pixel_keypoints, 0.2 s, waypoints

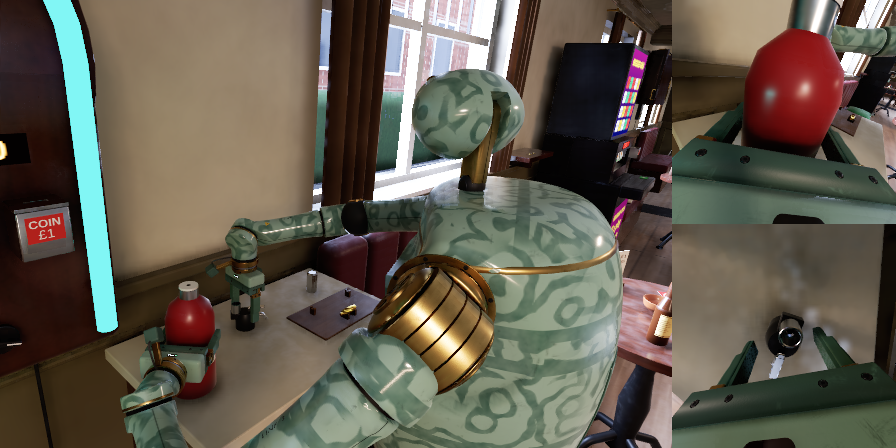R -240 227 1151, -6 95 32, -71 -27 65, 78. L -298 228 904, 2 -32 95, 100 7 1, 93. Base. Camera 647, 6 -95 -32

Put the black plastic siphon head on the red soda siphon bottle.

R408578506419650506398627506 L334718500381665500331661500 B500500500
